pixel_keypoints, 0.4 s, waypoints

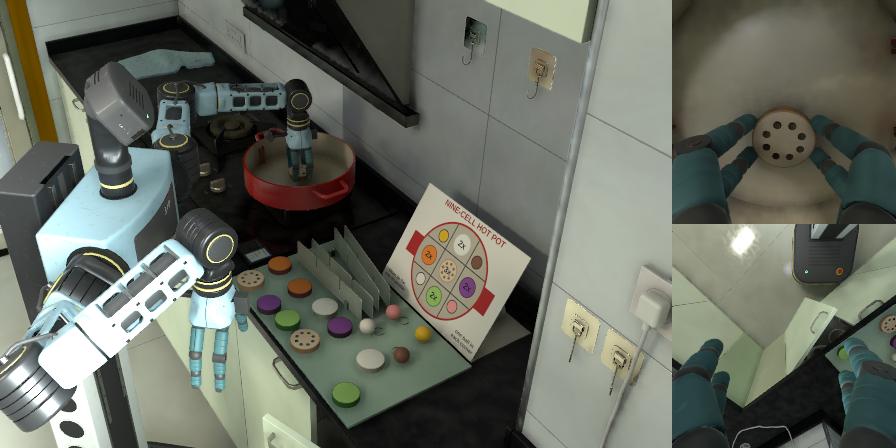R -181 200 1234, 0 82 58, 17 -57 80, 112, tips 19 -66 131, 19 66 131, -19 66 131, -19 -66 131. L -98 -148 2130, 0 82 58, -21 -57 80, 50, tips 19 33 131, 19 -34 131, -19 -35 131, -19 34 131. Base. Camera 1213, 0 -82 -58

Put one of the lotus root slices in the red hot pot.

R377601500t500500500i500500500m500500500r500500500 L462367504461414506465435503t500501500i500499500m500499500r500501500 B500500500
